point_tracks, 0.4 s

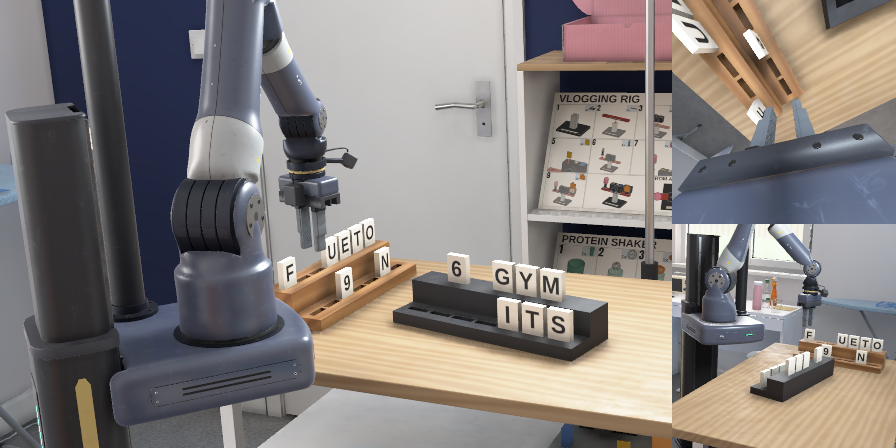R -41 33 1967, 8 97 24, 69 13 -71, 26. Base. Camera 1472, -7 -97 -25
0: (306.6, 175.8, 1.938)
1: (303.5, 239.9, 1.983)
2: (320.8, 243.4, 1.950)
base: (0.000, 0.000, 0.000)

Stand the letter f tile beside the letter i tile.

0: (278.2, 180.9, 1.966)
1: (273.3, 244.6, 2.008)
2: (294.1, 246.8, 1.983)
